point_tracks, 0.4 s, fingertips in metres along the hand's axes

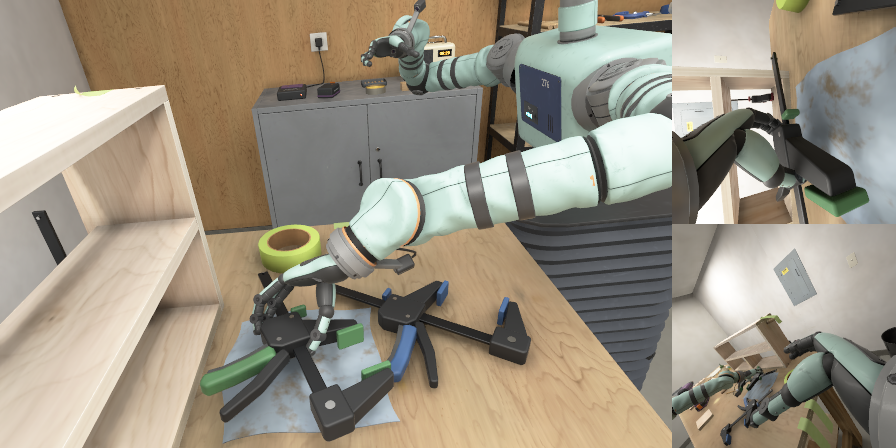R 117 -350 870, 17 63 -76, -98 14 -11, 81, tips 13 -10 103, 18 89 104, 3 90 105. L -56 138 513, -27 96 -9, 87 21 -44, 61, tips 10 -8 104, 19 -83 105, 4 -81 105. Camera 422, -8 -87 -48
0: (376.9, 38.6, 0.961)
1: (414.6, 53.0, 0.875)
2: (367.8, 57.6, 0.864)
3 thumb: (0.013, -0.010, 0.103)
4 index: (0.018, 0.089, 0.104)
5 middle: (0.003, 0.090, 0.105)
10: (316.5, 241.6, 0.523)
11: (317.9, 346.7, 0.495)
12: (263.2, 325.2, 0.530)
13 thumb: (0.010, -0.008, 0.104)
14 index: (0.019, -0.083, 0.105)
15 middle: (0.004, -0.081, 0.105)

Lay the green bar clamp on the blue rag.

0: (377.2, 38.5, 0.962)
1: (414.8, 52.8, 0.876)
2: (368.1, 57.3, 0.865)
10: (319.4, 266.9, 0.542)
11: (316.2, 367.5, 0.517)
12: (272.9, 349.6, 0.545)
13 thumb: (0.008, -0.030, 0.101)
14 index: (0.017, -0.063, 0.106)
15 middle: (0.005, -0.073, 0.105)
